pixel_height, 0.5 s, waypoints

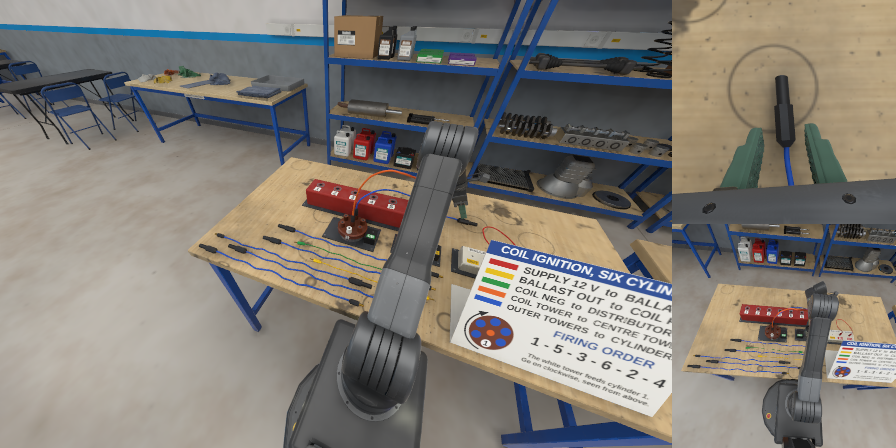R 515 600 683, 45 88 -15, -31 0 -95, 35. Base. Head 22 44. Camera 659, 0 70 72, 100 0 0

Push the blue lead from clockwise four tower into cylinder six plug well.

R464219023499501496500 B500500500
